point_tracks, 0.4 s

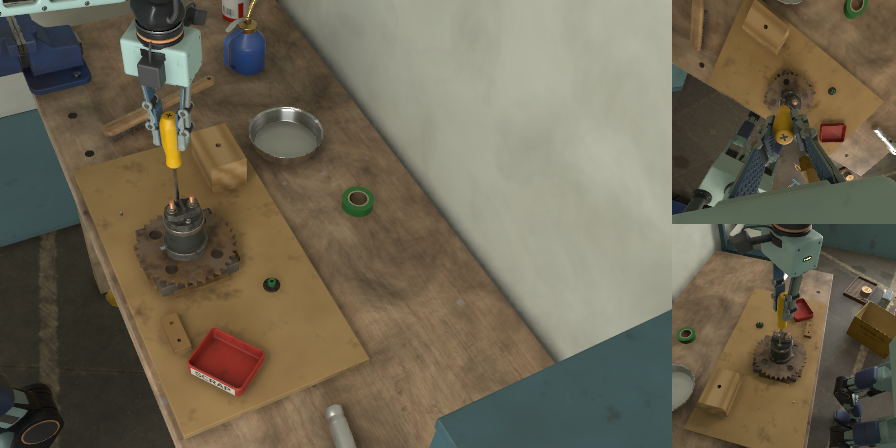R -252 -139 1202, -8 65 75, 97 22 -9, 26. Camera 1125, 8 -65 -76
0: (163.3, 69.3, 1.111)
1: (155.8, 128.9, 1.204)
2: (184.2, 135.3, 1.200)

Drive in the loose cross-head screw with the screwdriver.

0: (163.7, 71.7, 1.114)
1: (167.8, 129.7, 1.211)
2: (172.2, 138.1, 1.200)
